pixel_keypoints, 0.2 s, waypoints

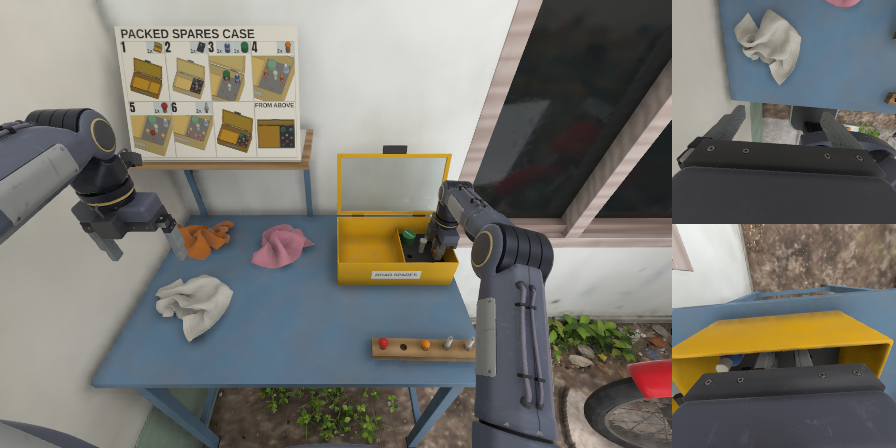R 313 89 884, 1 75 66, 1 66 -75, 22. L -344 53 519, 0 75 66, 100 -1 1, 110. Base. Head 0 41. Camera 697, 0 -75 -66

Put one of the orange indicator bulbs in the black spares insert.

R608498500597532504601551496 L279463499348541499277542500 B500500500
